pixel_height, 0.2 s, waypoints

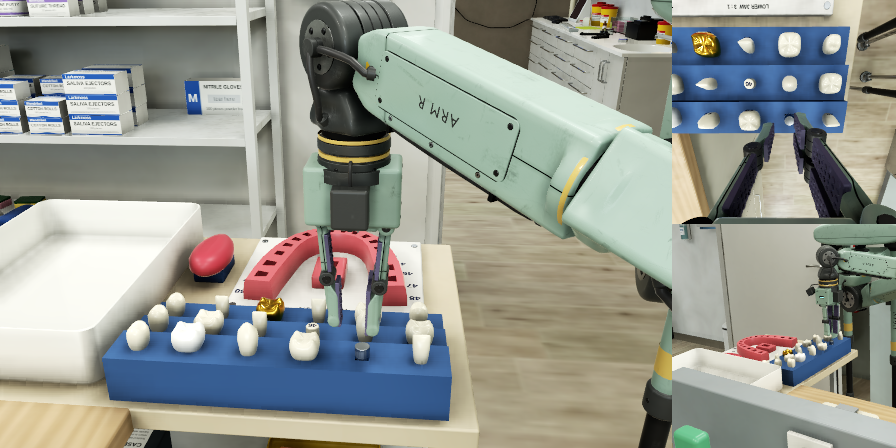R 14 301 517, 0 100 0, 99 0 -12, 23. Base. Camera 402, -1 38 92, 100 1 0

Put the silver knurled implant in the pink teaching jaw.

R356307100500499500500 B500500500
